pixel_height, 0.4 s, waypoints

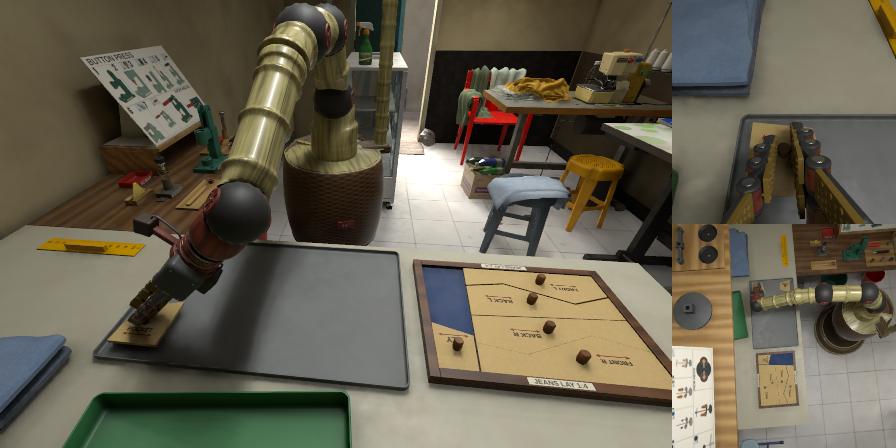R -325 414 369, -71 70 4, 5 0 100, 13. Camera 470, 0 55 84, 100 1 0

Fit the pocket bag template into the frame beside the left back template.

R152283109500480500487
